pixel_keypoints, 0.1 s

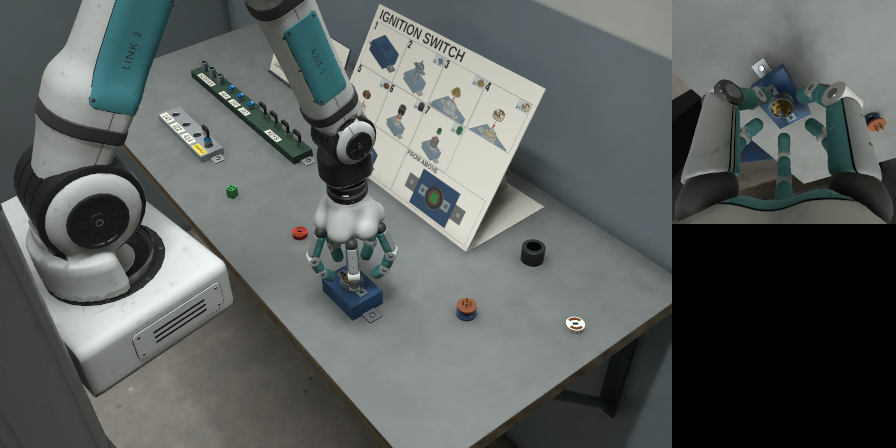R 27 67 1178, 7 75 65, 62 48 -62, 58, tips 0 -37 147, 35 -11 147, 22 30 147, -22 30 147, -35 -11 147. Base. Camera 891, -6 -76 -65

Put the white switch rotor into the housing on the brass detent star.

R528470482519537486554576483t500500500i501500500m500500500r499500500l499500500 B500500500
